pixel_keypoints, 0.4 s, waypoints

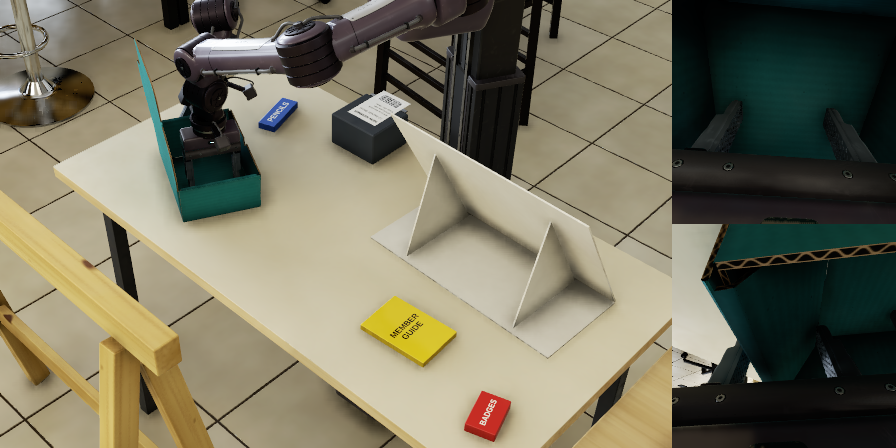R -316 -182 2075, -45 77 45, 31 61 -73, 62. L -246 -91 2006, 0 76 65, -95 20 -24, 80. Base. Camera 1240, 0 -76 -65

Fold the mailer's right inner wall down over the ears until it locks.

R371297501347360494351377508 L375363503355443503403430503 B500500500
